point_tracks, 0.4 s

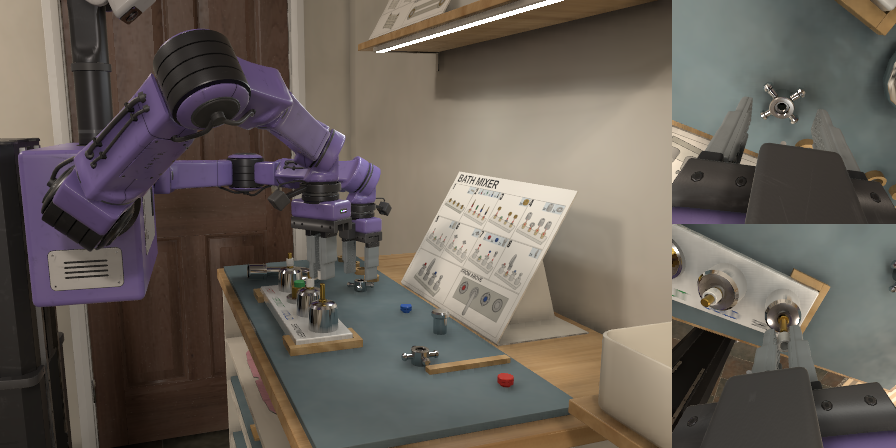R -24 80 1027, 2 99 17, 79 9 -61, 14. L 54 105 1340, 1 99 17, -60 -13 79, 65. Base. Camera 395, -1 -98 -17
0: (319.7, 200.3, 1.007)
1: (313.7, 268.3, 1.038)
2: (328.8, 271.0, 1.017)
10: (359.1, 216.8, 1.320)
11: (347.6, 266.1, 1.374)
12: (371.3, 273.4, 1.307)
base: (0.000, 0.000, 0.000)

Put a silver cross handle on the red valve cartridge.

0: (320.0, 204.7, 1.009)
1: (317.0, 273.0, 1.035)
2: (326.0, 274.6, 1.023)
10: (359.5, 223.5, 1.320)
11: (348.1, 272.5, 1.374)
12: (371.6, 280.2, 1.307)
